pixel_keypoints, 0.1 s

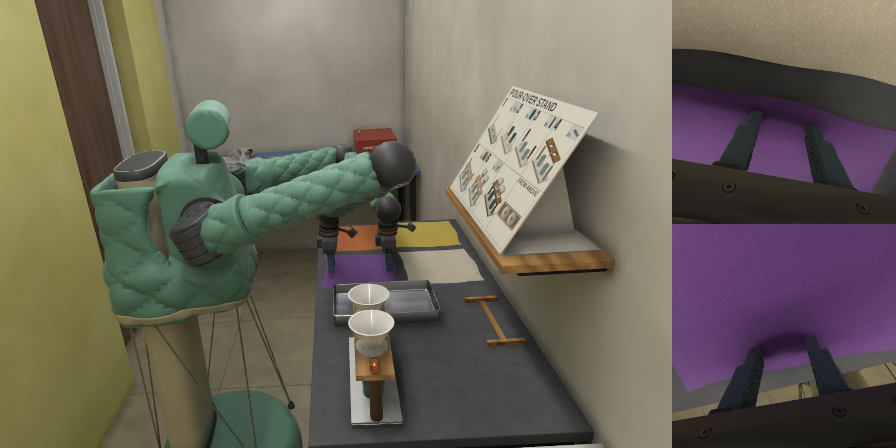R -15 148 1729, 6 92 38, -5 38 -92, 44. L 187 143 1717, 5 93 37, -4 38 -93, 45. Base. Camera 1626, -6 -93 -38

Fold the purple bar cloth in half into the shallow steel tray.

R493515499 L551513499 B500500500
